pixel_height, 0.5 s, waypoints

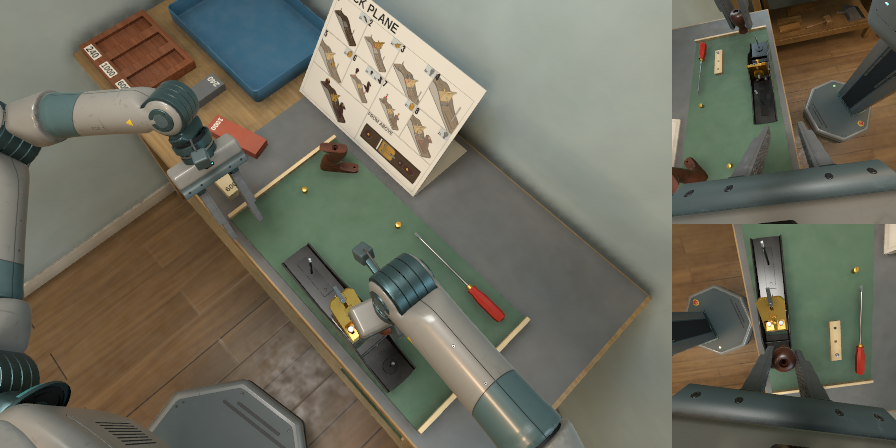R 85 856 172, 0 100 1, 90 0 43, 38. L -182 847 369, 33 85 -41, -78 0 -63, 50. Base. Camera 1012, 0 92 40, 100 0 0

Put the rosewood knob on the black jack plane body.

R404379108499500500490 L243222165500500500500
